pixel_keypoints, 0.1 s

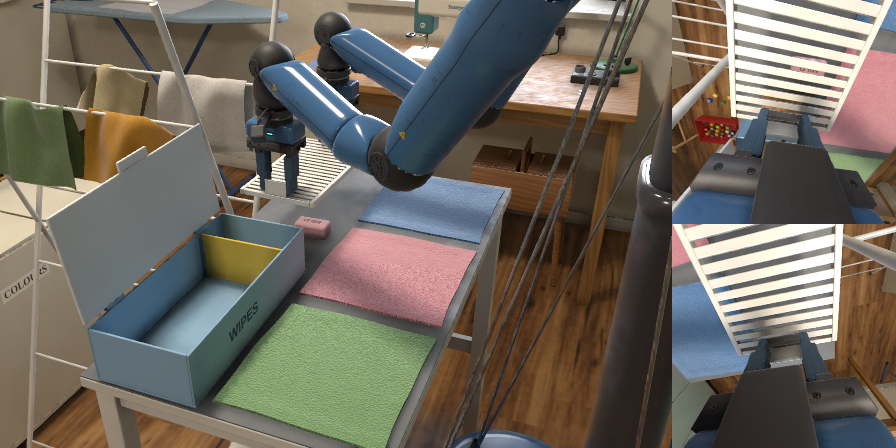R -3 -185 1475, 1 87 49, -91 -19 36, 43. L -105 -75 1276, 1 87 49, 91 20 -36, 43. Base. Camera 679, -1 -88 -48

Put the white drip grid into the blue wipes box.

R487298470499385472476380469 L425363466442461468416453465 B500500500
